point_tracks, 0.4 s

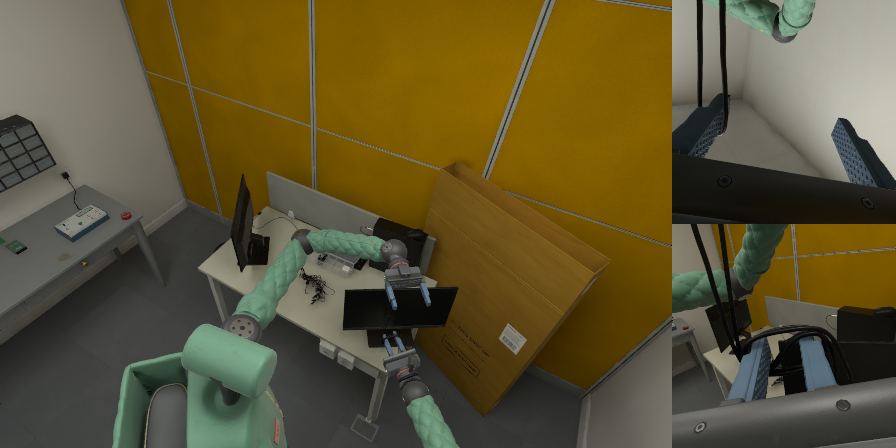R 187 390 1331, -29 -68 67, 95 -26 15, 27. L 227 239 1163, 14 69 -71, 99 -8 12, 93. Camera 1793, 3 -72 -69
0: (403.4, 368.4, 1.250)
1: (382.9, 338.0, 1.328)
2: (395.5, 333.9, 1.334)
10: (399.8, 271.3, 1.248)
11: (428.3, 300.3, 1.169)
12: (391.9, 304.2, 1.156)

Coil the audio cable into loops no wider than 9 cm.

0: (404.4, 369.4, 1.248)
1: (384.0, 339.3, 1.329)
2: (396.6, 334.1, 1.329)
10: (400.2, 272.9, 1.251)
11: (428.6, 302.0, 1.172)
12: (392.4, 305.9, 1.159)
